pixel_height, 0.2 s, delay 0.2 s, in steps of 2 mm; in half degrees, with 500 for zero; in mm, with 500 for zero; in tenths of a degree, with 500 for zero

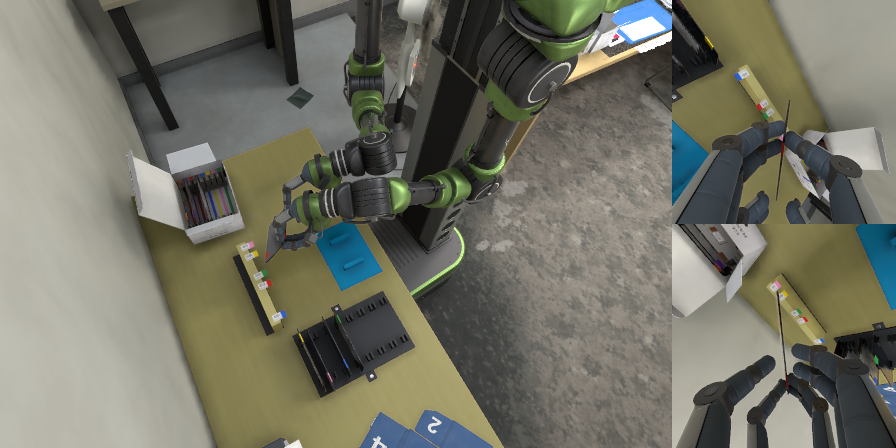R -94 902 500, -57 71 -41, 82 53 -23, 17, tips 0 -18 145, 12 17 147, -12 17 147. L -114 900 425, -58 80 -19, -81 -53 23, 0, tips 0 7 144, 12 -6 146, -12 -7 146. Base. Camera 1963, 0 89 46, 100 0 0

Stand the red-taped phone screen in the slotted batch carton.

R286220519500501501492t500504501i500495500m500494500 L284238532t500482491i500515492m500518491 B500500500
